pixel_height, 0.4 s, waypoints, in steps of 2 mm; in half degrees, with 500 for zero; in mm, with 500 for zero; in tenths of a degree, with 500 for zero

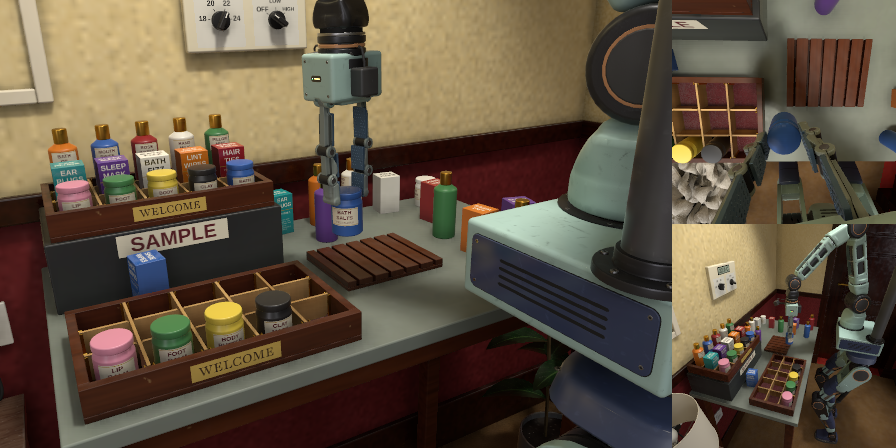R 10 214 777, 1 100 1, 72 -2 70, 44. Base. Camera 1192, -1 33 94, 100 2 0

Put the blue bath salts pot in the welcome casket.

R317237467499431500497 B500500500
